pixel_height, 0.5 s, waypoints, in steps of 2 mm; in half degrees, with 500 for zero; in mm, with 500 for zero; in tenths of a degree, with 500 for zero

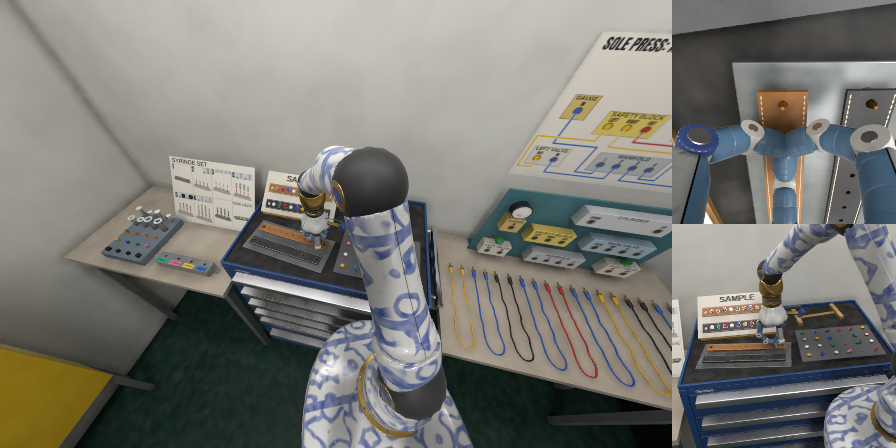R -65 616 477, 0 100 0, -78 0 -63, 0, tips 0 -5 131, 6 4 131, -6 4 131. Base. Camera 1605, 0 74 67, 100 0 0

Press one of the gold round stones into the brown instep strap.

R325243510500511500522t500486502i511506501m489506501 B500500501
